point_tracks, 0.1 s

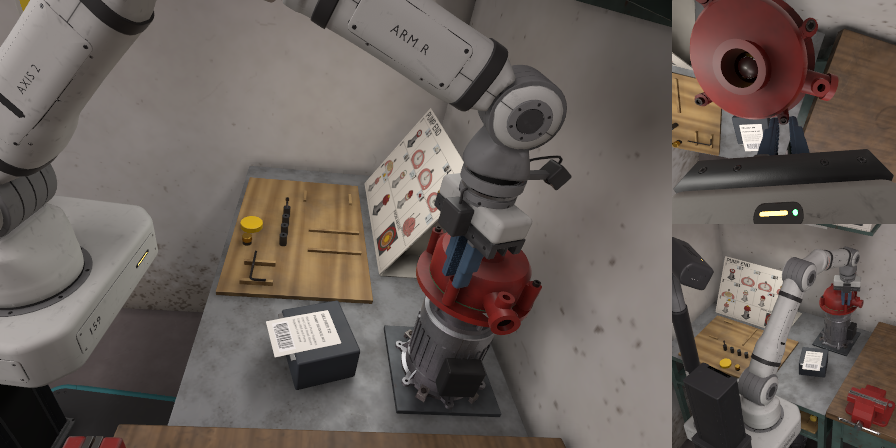R 160 64 539, -11 81 58, 35 57 -74, 13. Base. Camera 637, 11 -81 -58
0: (485.0, 194.3, 0.469)
1: (448.9, 263.3, 0.551)
2: (463.4, 280.1, 0.526)
base: (0.000, 0.000, 0.000)

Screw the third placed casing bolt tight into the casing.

0: (484.9, 194.6, 0.469)
1: (448.5, 263.6, 0.551)
2: (463.4, 280.4, 0.526)
